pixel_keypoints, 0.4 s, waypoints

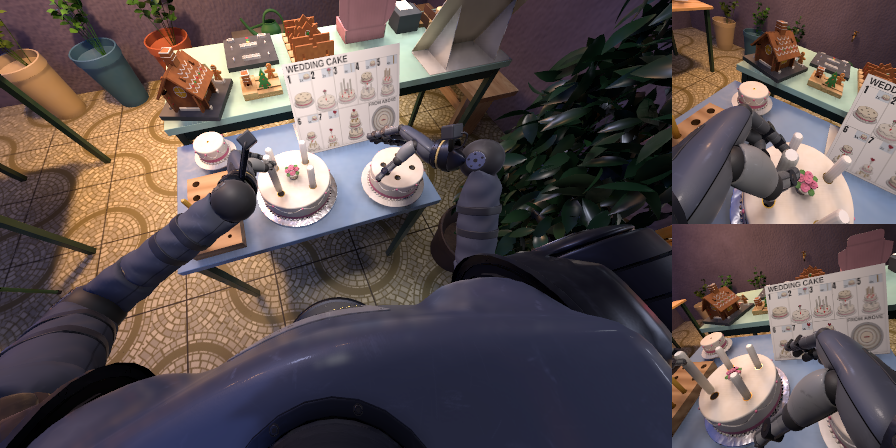R 98 -167 550, -79 28 55, -11 -94 32, 96, tips 15 -12 123, 21 106 124, 4 106 125, -13 107 122, -28 104 102. L -180 -162 576, 41 -30 86, 84 49 -23, 9, tips 15 -29 124, 16 -62 125, 7 -45 64, -10 -41 58, -22 -41 52. Base. Head -16 64. Camera 695, 0 -43 -90

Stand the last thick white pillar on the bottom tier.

R588360500 L396420534435415530429410526t501493498i501506498m500500500r500500500l501501501 B500500500
